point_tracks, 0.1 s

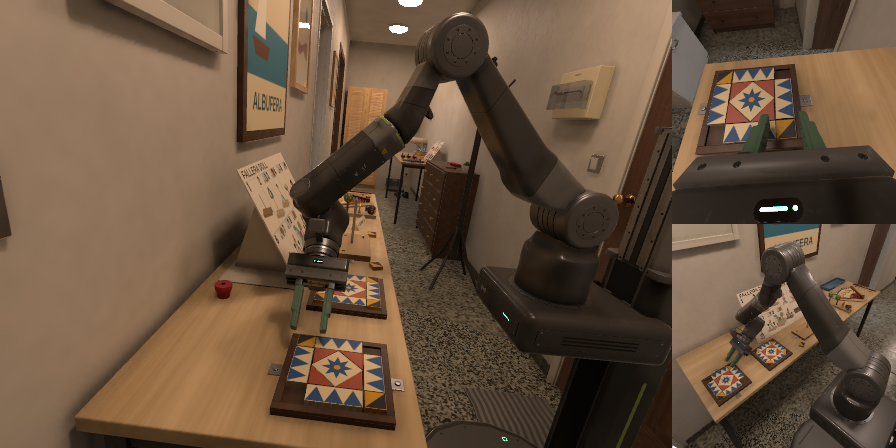R -46 169 586, -12 83 -55, -99 -12 4, 39. Camera 389, 9 -95 -29
0: (318.5, 259.8, 0.652)
1: (325.2, 324.7, 0.585)
2: (291.0, 320.1, 0.588)

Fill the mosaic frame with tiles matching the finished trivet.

0: (329.2, 242.2, 0.659)
1: (336.1, 304.8, 0.591)
2: (299.1, 298.8, 0.595)
